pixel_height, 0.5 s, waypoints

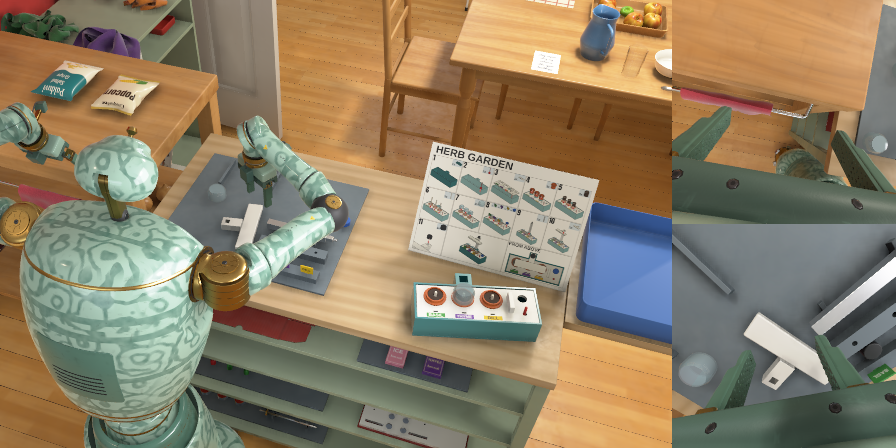R -186 1290 1367, 0 100 -1, 67 -1 -75, 66. L -683 1164 1350, 14 90 41, 95 0 -31, 110. Base. Camera 1391, 1 72 70, 100 -2 0

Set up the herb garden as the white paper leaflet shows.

R214182064501500500500 L060160227500500500500
